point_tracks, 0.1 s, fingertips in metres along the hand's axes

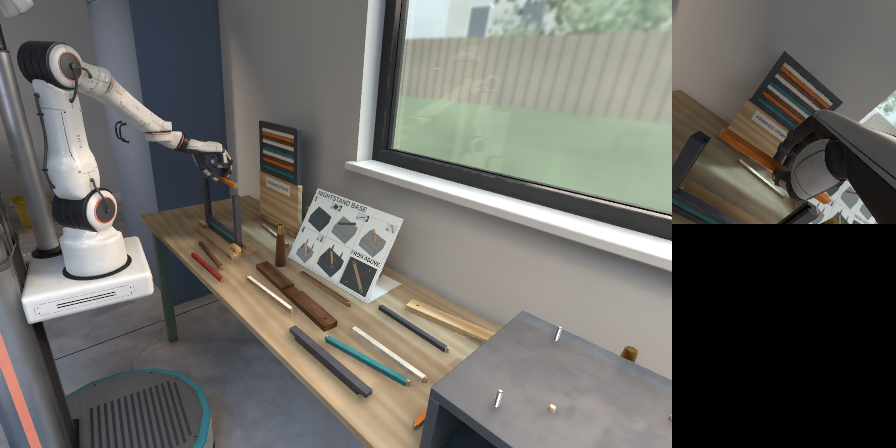R -465 -191 1490, 24 80 56, 72 -53 45, 7, tips 21 53 175, 33 81 177, 9 82 177, -15 61 79, -31 59 72. Base. Camera 1461, 5 -92 -38
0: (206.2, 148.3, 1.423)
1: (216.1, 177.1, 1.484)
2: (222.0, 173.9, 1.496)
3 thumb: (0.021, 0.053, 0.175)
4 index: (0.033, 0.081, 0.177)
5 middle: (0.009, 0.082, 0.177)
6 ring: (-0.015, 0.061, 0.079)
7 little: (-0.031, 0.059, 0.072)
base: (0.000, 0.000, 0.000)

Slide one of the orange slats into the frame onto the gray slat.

0: (204.6, 149.8, 1.431)
1: (215.0, 178.0, 1.494)
2: (219.3, 175.7, 1.503)
3 thumb: (0.025, 0.084, 0.162)
4 index: (0.030, 0.066, 0.171)
5 middle: (0.007, 0.067, 0.169)
6 ring: (-0.015, 0.062, 0.079)
7 little: (-0.030, 0.059, 0.072)
